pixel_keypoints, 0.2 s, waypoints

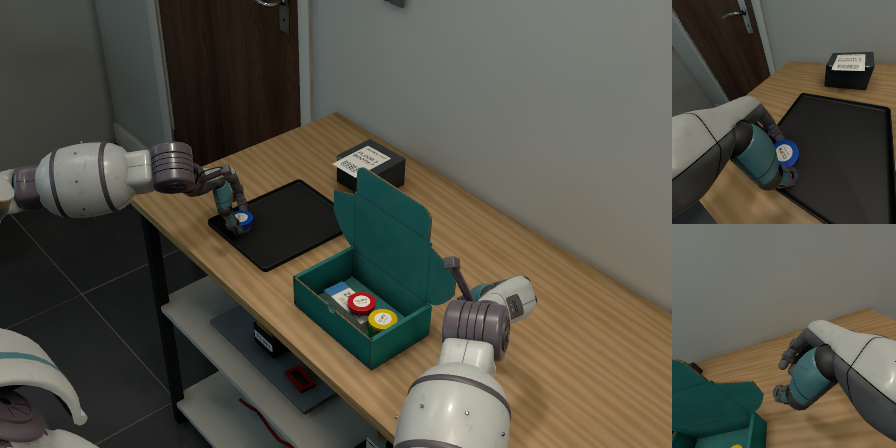R 245 124 1469, -26 8 96, 94 -20 27, 29, tips 21 33 153, 30 83 154, 6 83 155. L -210 -15 1893, 35 76 54, -8 60 -79, 30, tips 22 -23 153, 22 -92 155, 9 -54 86. Base. Camera 1153, 0 -80 -60

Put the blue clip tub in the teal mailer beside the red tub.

R674610500628613500657603500t499499500i500500500m500500500 L380418497401490500404477494t501491499i501509499m500500493 B500500500
